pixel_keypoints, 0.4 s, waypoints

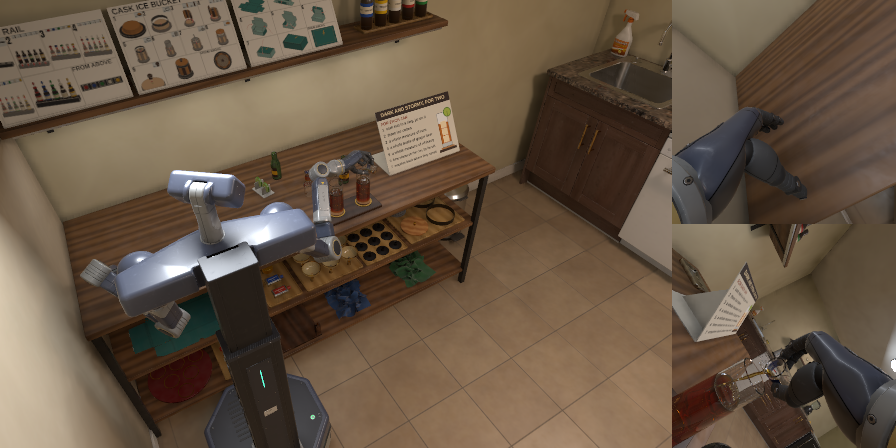R 132 -233 1925, 77 35 52, 39 -92 5, 27, tips 15 25 124, 24 68 126, 6 67 125, -10 43 56, -22 42 51. L -770 230 1672, 6 73 68, 45 59 -67, 96, tips 15 12 123, 21 -106 124, 4 -106 125, -13 -107 122, -28 -104 102. Base. Camera 1328, -3 -74 -67

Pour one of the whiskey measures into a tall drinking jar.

R505398508529418500531407500t502521494i498487497m500491497r500500500l500500500 L273561500 B500500500
